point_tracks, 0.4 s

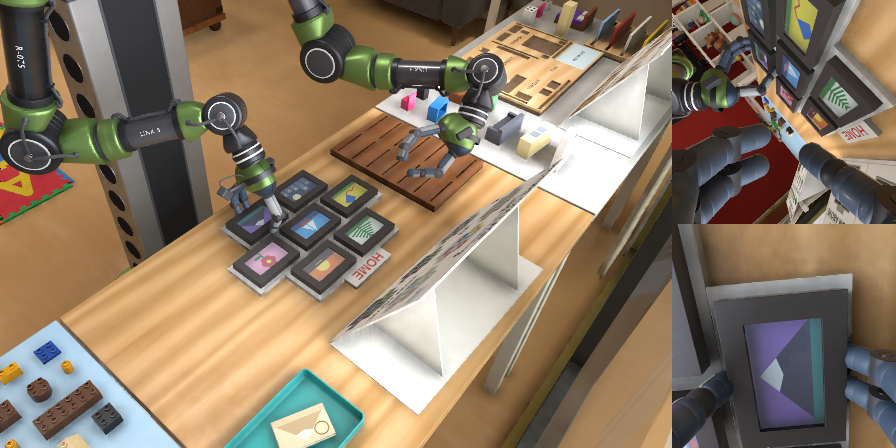R -160 -12 1152, -5 70 71, -76 -49 42, 69, tips 0 -41 144, 12 45 146, -12 45 146. L 148 -123 1125, -85 52 -4, 50 84 20, 19, tips 0 19 145, 12 -18 147, -12 -17 147. Base. Camera 839, 4 -70 -71
0: (254.4, 173.0, 1.066)
1: (272.8, 227.9, 1.133)
2: (242.5, 207.0, 1.171)
3: (0.000, -0.041, 0.144)
4: (0.012, 0.045, 0.146)
5: (-0.012, 0.045, 0.146)
10: (458.7, 131.8, 1.130)
11: (413.0, 170.6, 1.129)
12: (403.8, 153.8, 1.122)
13: (0.000, 0.019, 0.145)
14: (0.012, -0.018, 0.147)
15: (-0.012, -0.017, 0.147)
base: (0.000, 0.000, 0.000)

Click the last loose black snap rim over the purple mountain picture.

0: (254.3, 171.2, 1.064)
1: (269.8, 224.6, 1.134)
2: (244.4, 207.0, 1.165)
3: (0.000, 0.000, 0.131)
4: (0.012, 0.008, 0.138)
5: (-0.012, 0.008, 0.138)
10: (459.3, 132.2, 1.130)
11: (413.6, 171.0, 1.129)
12: (404.3, 154.1, 1.121)
